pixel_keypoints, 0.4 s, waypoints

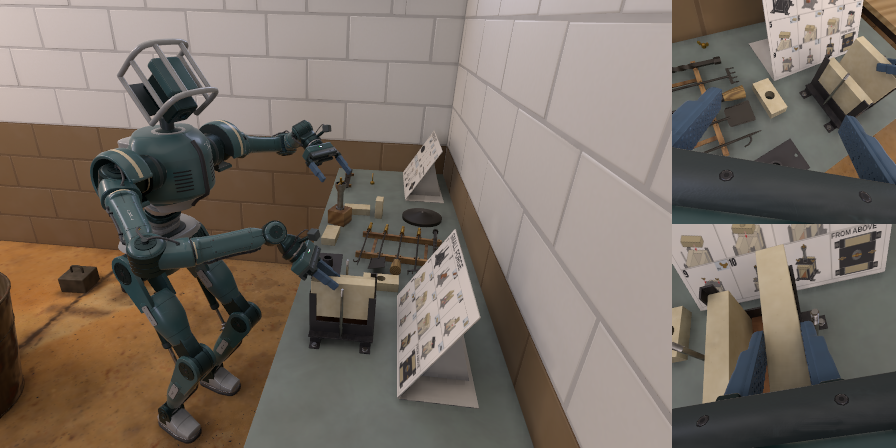R -5 153 1148, 76 61 21, -11 43 -89, 32. L -2 -169 1442, 56 77 -30, -73 28 -62, 110. Base. Camera 826, 2 -90 -44

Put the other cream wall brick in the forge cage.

R462552506497588493496594518 L479386500 B500500500
